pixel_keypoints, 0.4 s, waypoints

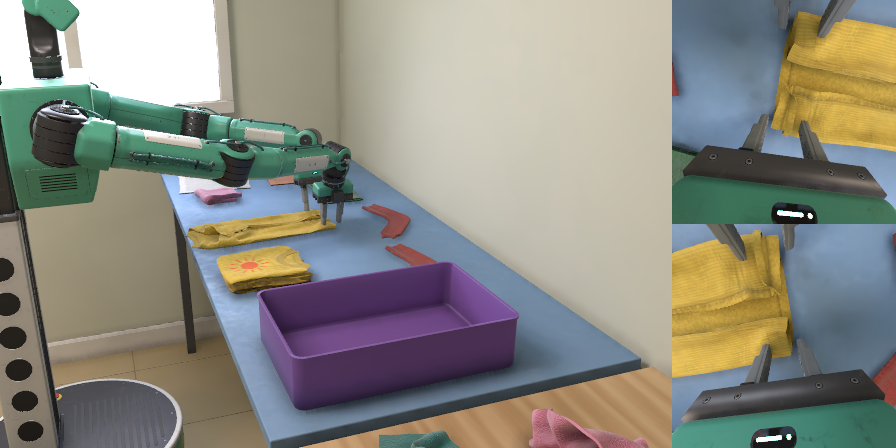R -14 -14 2117, -6 87 49, 92 -14 36, 38. L -66 -57 2231, 8 98 18, -92 15 -37, 46. Base. Camera 740, -2 -94 -34

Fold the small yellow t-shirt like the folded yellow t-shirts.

R496438500485495500503491500 L475416500469475500488471500 B500500500
